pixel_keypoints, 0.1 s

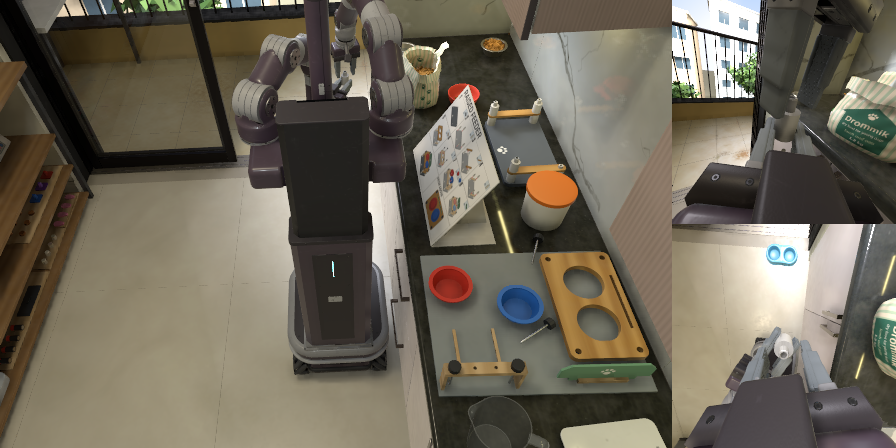R 33 -557 1938, 1 54 84, 96 -24 14, 46. L 35 -527 1979, 46 -69 56, 89 34 -32, 26. Base. Camera 1260, -4 -64 -77

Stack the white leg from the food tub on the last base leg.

R508237507499281507517275507 L493315500513290501504287499 B500500500
